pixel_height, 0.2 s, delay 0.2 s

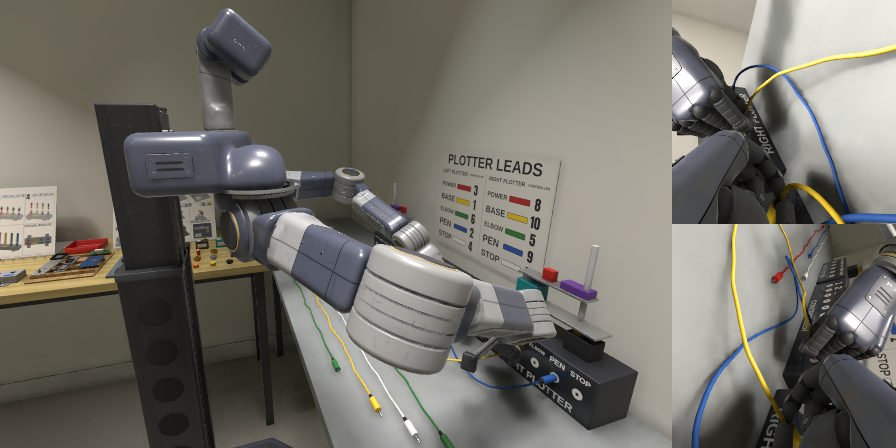R 337 445 592, 52 83 19, -30 -3 95, 0, tips 18 38 105, 19 52 107, 6 43 66, -10 40 59, -21 40 54. L 300 445 714, 50 83 25, -29 -12 95, 0, tips 18 -37 105, 19 -52 106, 6 -44 66, -10 -40 59, -21 -40 53. Base. Camera 486, 0 27 96, 100 1 0

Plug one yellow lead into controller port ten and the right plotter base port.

R512354042500501499500t503519488i504482487m500501497r500501498l500501499 L469319041501499499500t502481489i504516490m500499497r499499498l500498498 B500500500
